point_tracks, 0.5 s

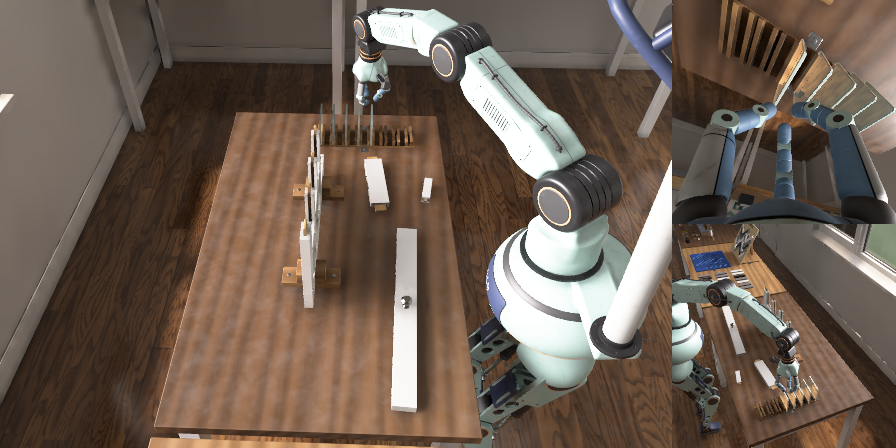R 98 -371 1669, 3 56 83, -100 -5 7, 21, tips 0 -19 147, 16 9 147, -16 10 146. Base. Camera 1097, 0 -69 -72
0: (369.3, 63.4, 1.569)
1: (375.5, 96.0, 1.667)
2: (361.3, 95.5, 1.670)
3: (0.000, -0.019, 0.147)
4: (0.016, 0.009, 0.147)
5: (-0.016, 0.010, 0.146)
base: (0.000, 0.000, 0.000)

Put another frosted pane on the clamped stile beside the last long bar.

0: (372.1, 66.7, 1.596)
1: (377.4, 103.0, 1.683)
2: (363.3, 102.7, 1.684)
4: (0.016, 0.010, 0.147)
5: (-0.016, 0.009, 0.147)
